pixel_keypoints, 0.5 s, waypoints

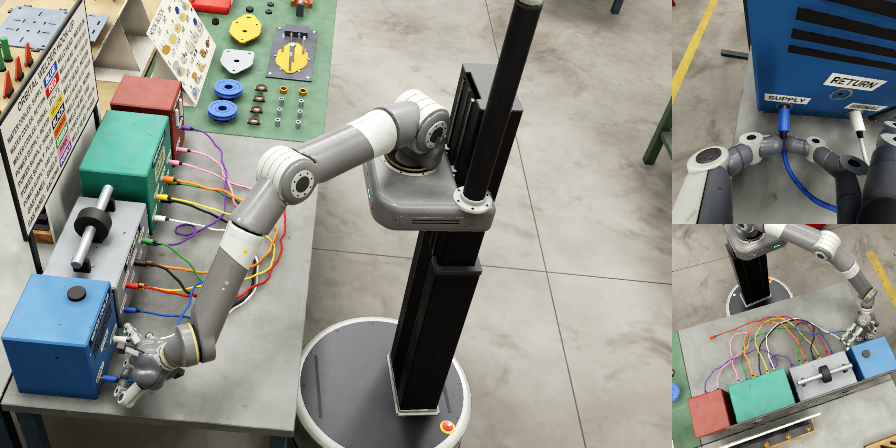R -488 357 1707, -71 40 58, 8 -77 63, 1, tips 0 -14 158, 30 124 158, 0 11 161, -30 125 156. Base. Camera 1490, 9 -73 -67

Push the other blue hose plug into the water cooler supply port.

R314705499283732500285724497t500517488i500489509m500472480r500489509 B500500500
